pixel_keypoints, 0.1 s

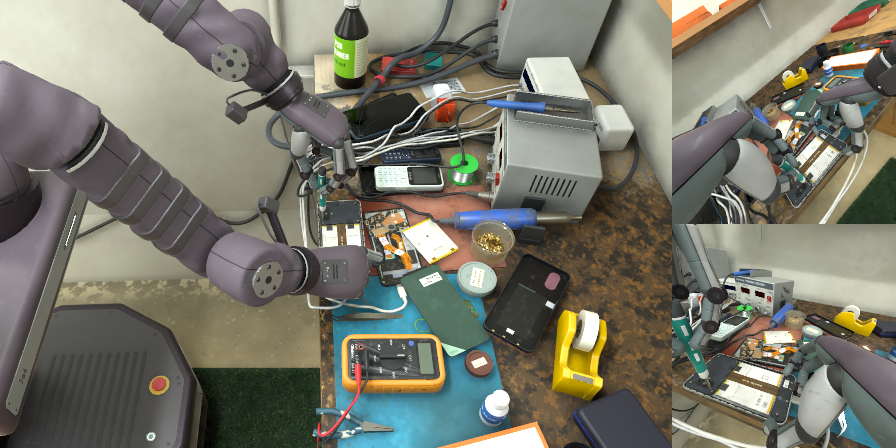R 8 67 913, 3 15 99, 100 -7 -2, 40, tips 13 2 134, 15 81 134, 7 35 80, -9 32 70, -22 32 62. L -24 -63 907, 2 72 69, -96 -17 21, 3, tips 15 -33 139, 24 -49 140, 7 -54 140, -9 -29 61, -22 -33 54. Camera 1549, 1 -63 -78

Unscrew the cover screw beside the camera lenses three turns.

R502551502487564502521561502t500501499i499499500m500500500r500500499l500500500 L480349503478443503489444505t501492498i499503499m499506498r500500500l500500500
